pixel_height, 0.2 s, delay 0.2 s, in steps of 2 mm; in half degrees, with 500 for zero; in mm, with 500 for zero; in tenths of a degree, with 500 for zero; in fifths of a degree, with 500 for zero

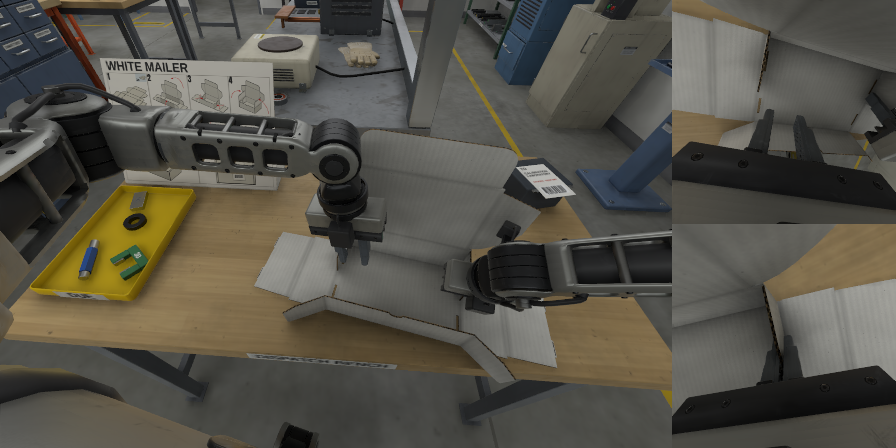R 241 478 254, 10 92 37, 96 0 -27, 2. L 32 398 277, 16 99 -4, 95 -16 -27, 28. Base. Head 16 49. Camera 1300, 0 75 66, 100 0 0

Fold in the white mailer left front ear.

R459291407497499501498 L304295456493501477472 B500500500
